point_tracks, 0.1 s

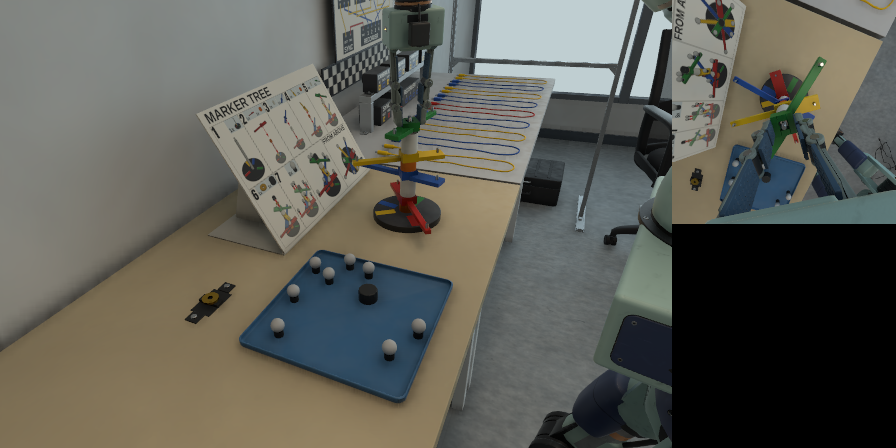R 140 -211 853, 6 85 52, 99 -12 8, 31. Base. Camera 491, -5 -86 -51
0: (410.8, 45.3, 0.790)
1: (395.5, 113.3, 0.851)
2: (421.9, 110.7, 0.855)
base: (0.000, 0.000, 0.000)

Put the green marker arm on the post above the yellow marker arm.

0: (410.8, 48.3, 0.793)
1: (392.1, 116.2, 0.853)
2: (425.1, 113.0, 0.858)
